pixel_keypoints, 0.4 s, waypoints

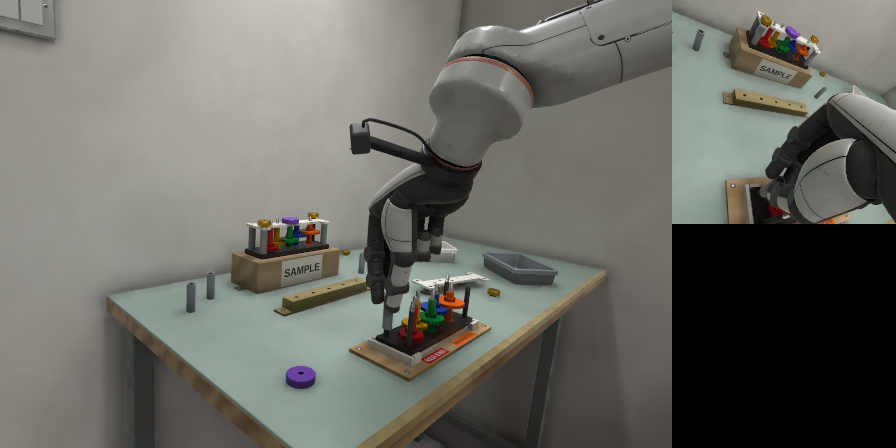R 73 94 553, -7 97 21, -20 -22 96, 3, tips 21 54 177, 34 78 178, 8 79 178, -14 58 86, -31 57 79. Base. Camera 1065, 7 -98 -17

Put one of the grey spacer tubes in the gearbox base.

R560483503554616507550608499t500503500i500499500m500498499r500500500l500500500 B500500500
